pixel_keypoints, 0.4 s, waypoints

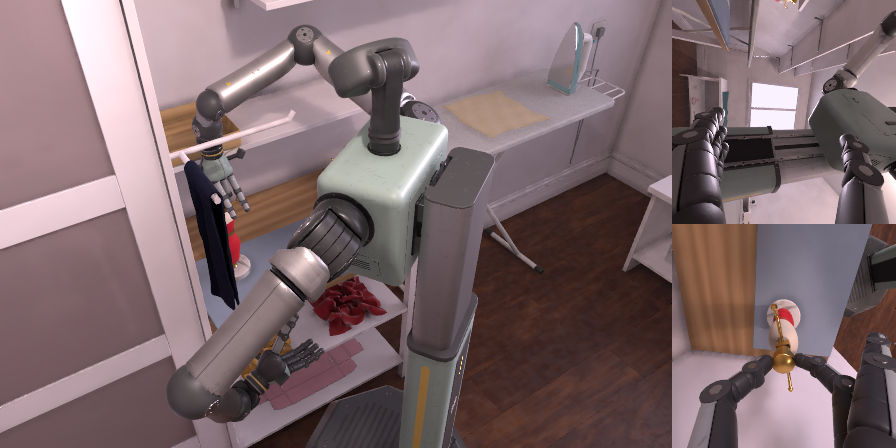R -324 -70 1638, 2 77 63, 69 45 -57, 21, tips 0 -21 144, 23 93 137, 0 18 145, -23 95 135. L -80 276 1460, 68 -66 31, -30 -64 -71, 126, tips 0 76 145, 23 -74 147, 0 -74 147, -23 -74 147. Base. Camera 2004, -2 -77 -63

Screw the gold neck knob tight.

R377408499385458498383466500t500510497i500496503m500487496r500489507 L433715500457640500477684500t500500500 B500500500
